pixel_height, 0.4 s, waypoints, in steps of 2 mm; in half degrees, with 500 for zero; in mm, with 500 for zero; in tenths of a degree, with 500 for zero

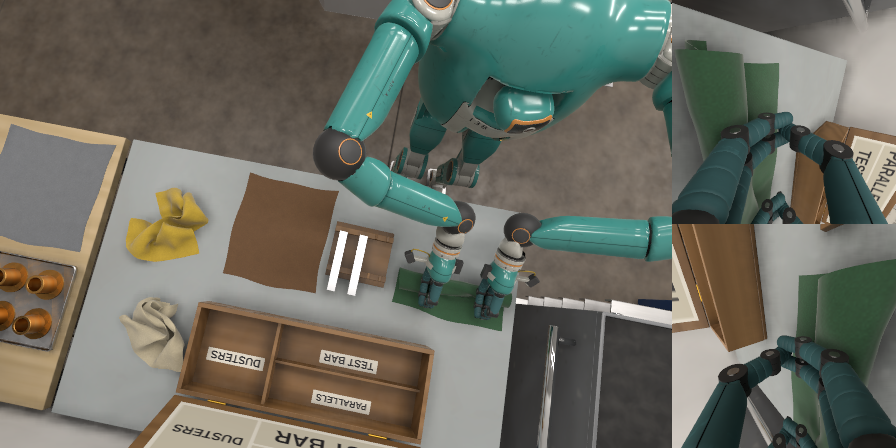R 221 915 -37, -15 63 -76, 13 78 61, 0, tips 0 0 143, 12 1 144, -12 1 144. L 354 915 -62, -16 62 -77, -13 -78 -61, 0, tips 0 3 143, 12 1 144, -12 1 145. Base. Camera 1804, 0 99 17, 100 0 0

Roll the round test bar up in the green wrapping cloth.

R425306441500501499500t500521486i500485491m500486492 L481316441500501499500t500479487i500512493m500515490 B500500500
